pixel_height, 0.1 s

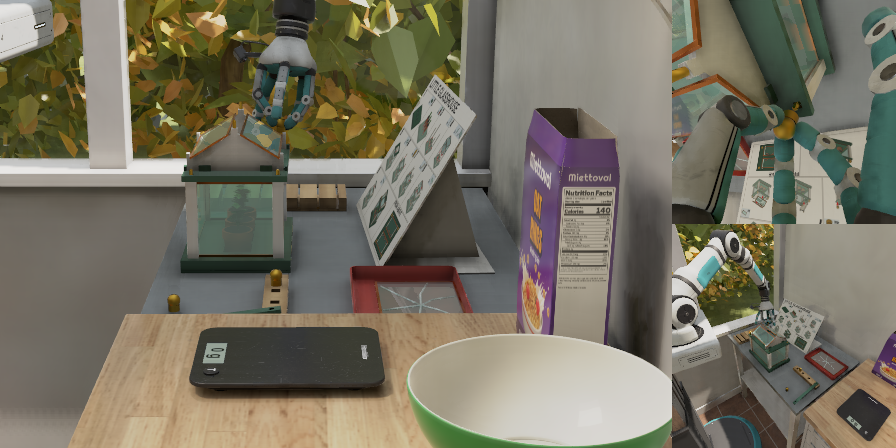R -96 387 1983, -11 94 -32, 96 19 22, 13, tips 0 -14 145, 89 -29 145, 9 12 146, -8 12 146, -89 -29 145. Base. Camera 594, 0 28 96, 100 -1 0

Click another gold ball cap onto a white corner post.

R281121205500500500496t500527480i500500500m483479482r514477481l499499499 B500500500
